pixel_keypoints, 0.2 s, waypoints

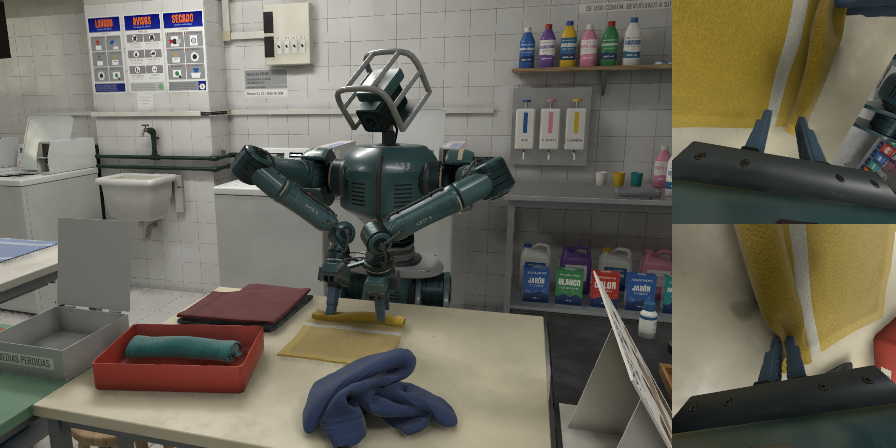R -13 229 1538, -13 97 -20, -29 -23 -93, 8. L 114 211 1427, 11 86 50, 28 -51 82, 34. Base. Camera 1397, -2 -98 -22

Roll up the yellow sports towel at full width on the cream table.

R500561500496629498493628502 L544557515549614506544631504 B500500500
